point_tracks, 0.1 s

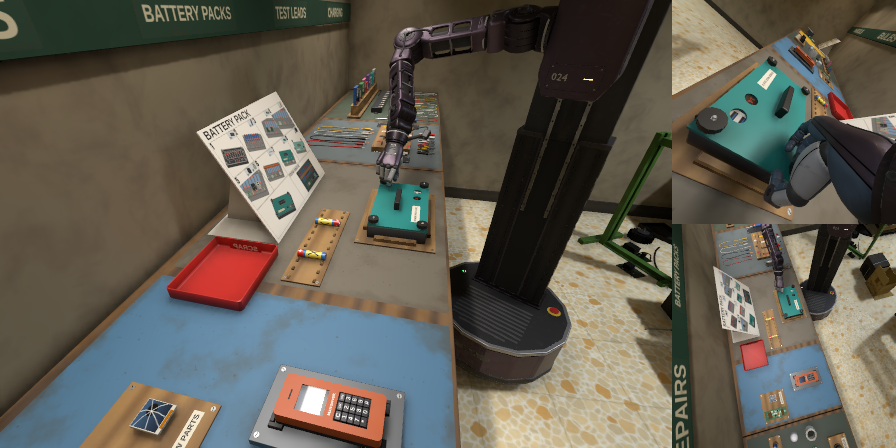R 163 -115 950, 1 84 55, -41 50 -76, 17, tips 15 19 90, 14 60 91, 5 36 62, -8 34 55, -18 33 50. Base. Camera 1266, -1 -84 -54
0: (394.8, 143.7, 0.884)
1: (392.6, 181.0, 0.964)
2: (389.1, 186.1, 0.936)
3: (0.015, 0.019, 0.090)
4: (0.014, 0.060, 0.091)
5: (0.005, 0.036, 0.062)
6: (-0.008, 0.034, 0.055)
7: (-0.018, 0.033, 0.050)
base: (0.000, 0.000, 0.000)

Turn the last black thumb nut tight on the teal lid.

0: (384.3, 140.5, 0.907)
1: (383.1, 177.3, 0.987)
2: (379.4, 182.2, 0.958)
3: (0.014, 0.019, 0.091)
6: (-0.008, 0.034, 0.056)
